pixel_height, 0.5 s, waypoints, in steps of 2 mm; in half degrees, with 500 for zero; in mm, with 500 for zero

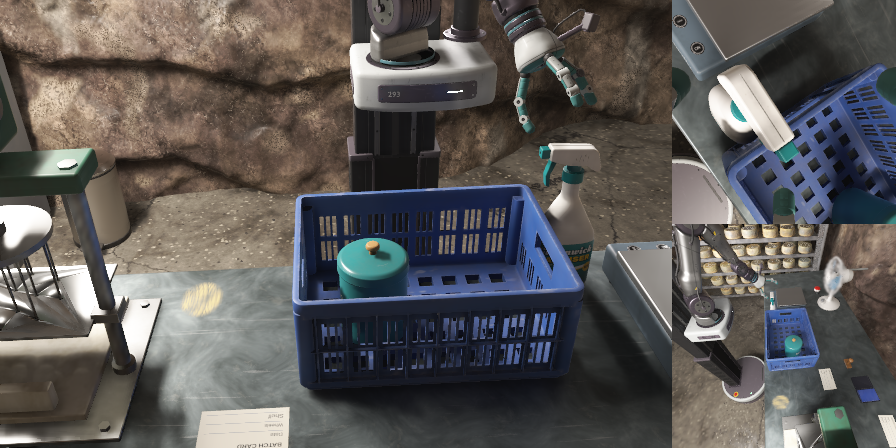R 337 412 960, 39 75 -54, -82 1 -57, 106, tips 0 -60 123, 51 30 123, -52 30 123. Camera 1589, -2 54 84, 100 4 0

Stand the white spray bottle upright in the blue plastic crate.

R568107587500499499501t500500500i500500500m500500500
